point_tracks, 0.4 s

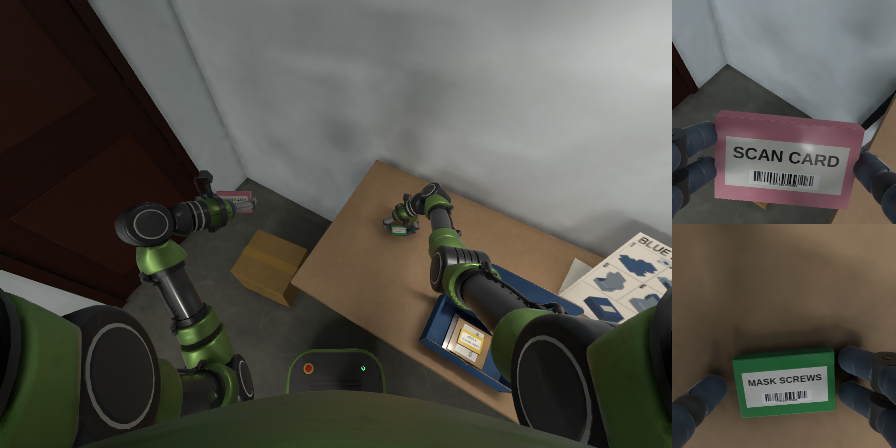R 246 19 1065, 1 47 88, 100 6 -4, 68, tips 0 -44 146, 12 41 147, -12 41 146. L -260 -57 689, 0 -26 97, 100 0 0, 80, tips 0 50 145, 12 -47 147, -12 -47 147. Base. Head 0 60. Camera 1770, 0 -50 -87
0: (404.6, 212.3, 0.959)
1: (386.7, 227.2, 1.067)
2: (409.4, 228.5, 1.063)
3: (0.000, -0.044, 0.146)
4: (0.012, 0.041, 0.147)
5: (-0.012, 0.041, 0.146)
10: (211.0, 210.8, 0.573)
11: (251.4, 200.4, 0.689)
12: (211.7, 200.5, 0.689)
13: (0.000, 0.050, 0.145)
14: (0.012, -0.047, 0.147)
15: (-0.012, -0.047, 0.147)
base: (0.000, 0.000, 0.000)
head: (-0.001, 1.049)

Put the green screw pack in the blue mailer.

0: (404.6, 212.6, 0.960)
1: (390.1, 227.7, 1.067)
2: (406.2, 228.6, 1.064)
3: (0.000, -0.032, 0.144)
4: (0.012, 0.029, 0.145)
5: (-0.012, 0.029, 0.146)
10: (211.0, 210.7, 0.573)
11: (248.6, 200.4, 0.689)
12: (214.7, 200.5, 0.688)
13: (0.000, 0.036, 0.145)
14: (0.012, -0.035, 0.146)
15: (-0.012, -0.036, 0.146)
